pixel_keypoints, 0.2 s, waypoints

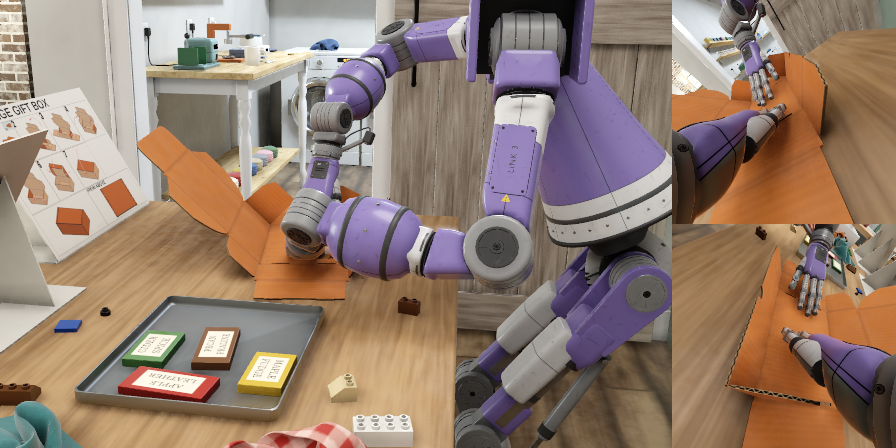R -16 2 1597, 7 86 51, -33 50 -80, 34, tips 56 104 74, 26 145 95, 5 160 92, -18 146 95. L -44 118 1345, -4 90 44, 10 45 -89, 30, tips 55 -104 74, 27 -144 97, 4 -154 101, -18 -146 96. Base. Camera 1248, 1 -96 -29

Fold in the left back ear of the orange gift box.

R486431501496496500489512509t501500500i500497504m497487516r500497503 L475499506476600503474588494t500500500i500501501m502529523r500499498 B500500500
